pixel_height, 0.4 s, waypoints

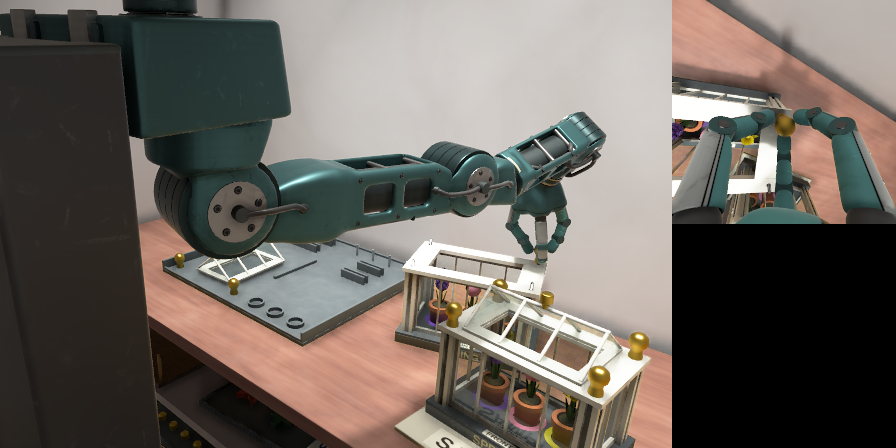R 391 387 960, 23 96 15, 72 -7 -69, 27, tips 0 -21 152, 19 11 153, -19 11 152. Base. Camera 573, 1 34 94, 100 -2 0

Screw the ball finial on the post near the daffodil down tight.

R539248186500518500480t500504500i496498499m503499500 B500500500
